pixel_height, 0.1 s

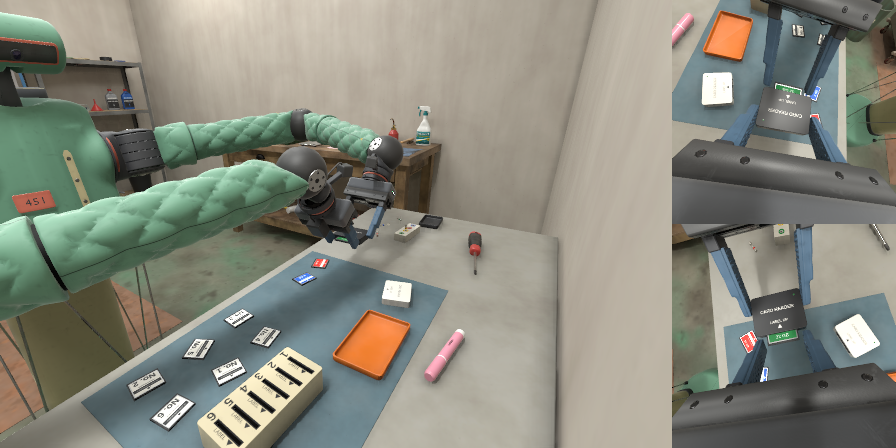R 8 294 634, 33 82 48, 84 -3 -54, 52. L 41 292 686, -38 73 -57, -84 -1 55, 69. Camera 393, -1 38 93, 100 1 0

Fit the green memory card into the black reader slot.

R341238099500500499460 L355228101500500500490
